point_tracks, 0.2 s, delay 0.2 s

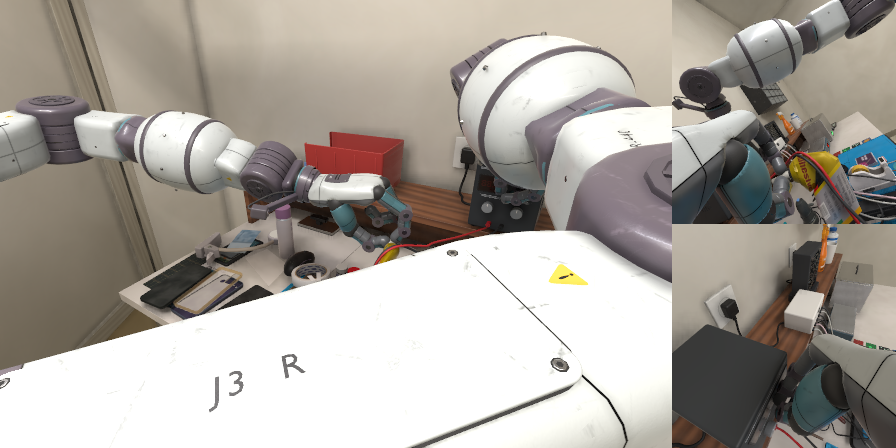R 334 -68 693, 1 51 86, 88 40 -25, 0, tips 20 49 152, 30 63 154, 6 63 154. L 100 32 602, 62 75 22, -74 46 49, 0, tips 24 -45 133, 27 -68 135, 9 -55 79. Camera 560, -2 -88 -47
0: (536.3, 144.6, 0.590)
1: (501.7, 186.0, 0.695)
2: (511.9, 189.9, 0.690)
3: (0.020, 0.049, 0.152)
4: (0.030, 0.063, 0.154)
5: (0.006, 0.063, 0.154)
10: (350.8, 186.6, 0.576)
11: (389.4, 244.4, 0.607)
12: (399.1, 239.2, 0.597)
13: (0.024, -0.045, 0.133)
14: (0.027, -0.068, 0.135)
15: (0.009, -0.055, 0.079)

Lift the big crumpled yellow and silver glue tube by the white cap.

0: (535.7, 144.1, 0.593)
1: (501.4, 185.3, 0.699)
2: (511.6, 189.1, 0.694)
3: (0.021, 0.051, 0.152)
10: (351.0, 186.5, 0.576)
11: (389.4, 244.4, 0.607)
12: (399.3, 239.1, 0.597)
13: (0.025, -0.054, 0.129)
14: (0.029, -0.059, 0.130)
